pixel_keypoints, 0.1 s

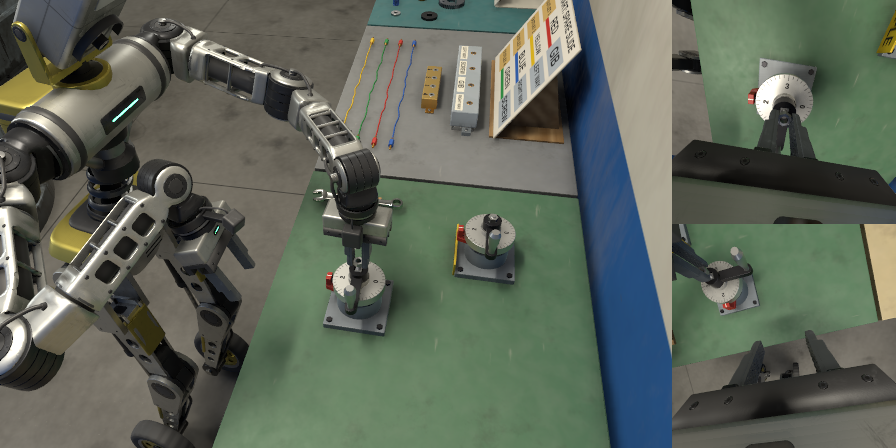R -157 88 922, 41 70 58, -23 70 -68, 58. L 41 64 1032, 4 70 71, 96 17 -22, 16. Base. Camera 1780, -4 -70 -71

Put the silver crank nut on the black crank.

R363502500 L520484505527555506516552502 B500500500
